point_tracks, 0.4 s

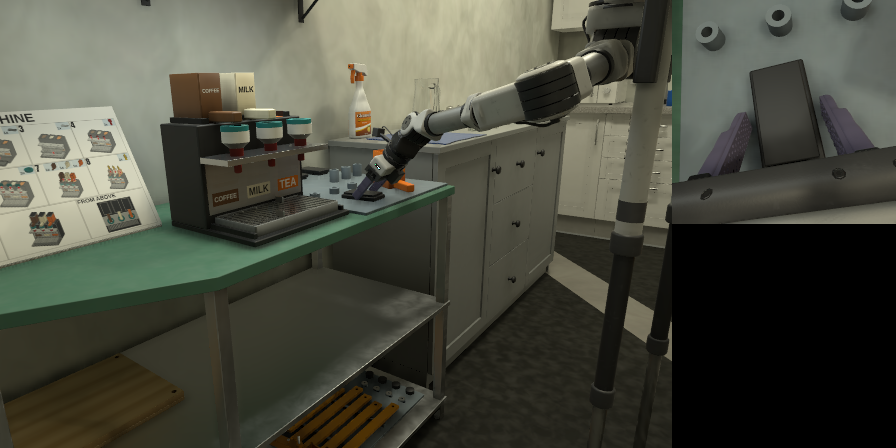R 79 -85 1309, -52 63 59, 59 -24 77, 68. Base. Camera 1103, -3 -96 -27
0: (391.6, 158.4, 1.238)
1: (355.7, 193.7, 1.275)
2: (373.9, 187.5, 1.343)
base: (0.000, 0.000, 0.000)

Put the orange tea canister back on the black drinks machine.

0: (392.6, 153.6, 1.234)
1: (355.7, 189.4, 1.268)
2: (375.3, 182.9, 1.341)
